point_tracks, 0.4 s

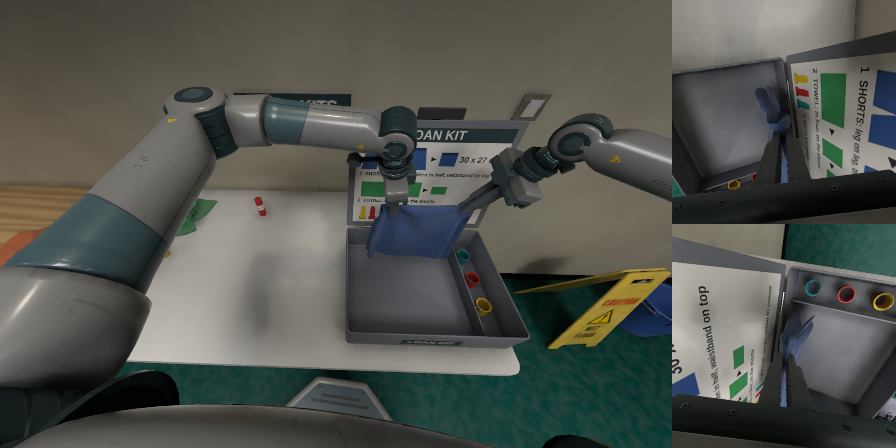R 358 -45 621, -29 42 86, -2 90 -44, 7. L 158 -46 623, 20 44 88, 3 -90 44, 8. Base. Head 7 49. Camera 711, 0 -66 -76
0: (504.9, 182.0, 0.518)
1: (463.0, 202.7, 0.627)
2: (465.3, 211.2, 0.615)
10: (392.9, 180.5, 0.518)
11: (391.5, 202.2, 0.629)
12: (392.4, 211.0, 0.617)
base: (0.000, 0.000, 0.000)
head: (0.121, 0.851)

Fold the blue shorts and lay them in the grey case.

0: (505.3, 182.0, 0.516)
1: (463.3, 202.9, 0.626)
2: (465.5, 211.0, 0.614)
10: (392.8, 180.4, 0.517)
11: (391.4, 202.7, 0.627)
12: (392.2, 210.2, 0.617)
head: (0.121, 0.850)
